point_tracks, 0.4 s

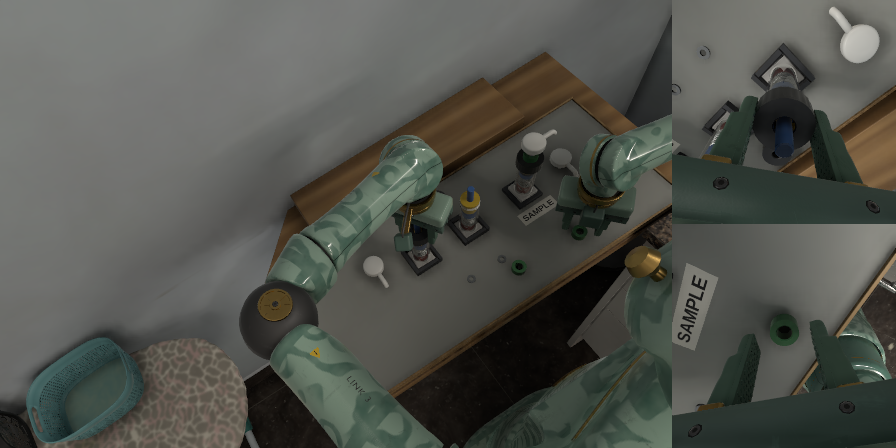R 449 3 959, 20 45 87, 92 21 -32, 44. L 145 13 928, 19 45 87, -87 -33 36, 45. Base. Camera 978, -19 -45 -87
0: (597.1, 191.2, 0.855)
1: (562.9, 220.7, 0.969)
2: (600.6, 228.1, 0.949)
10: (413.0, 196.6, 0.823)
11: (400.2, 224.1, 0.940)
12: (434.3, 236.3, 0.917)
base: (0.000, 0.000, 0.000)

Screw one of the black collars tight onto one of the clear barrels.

0: (597.1, 191.3, 0.854)
1: (562.8, 220.8, 0.969)
2: (600.6, 228.2, 0.949)
10: (412.5, 196.6, 0.824)
11: (412.1, 217.1, 0.942)
12: (421.8, 243.5, 0.916)
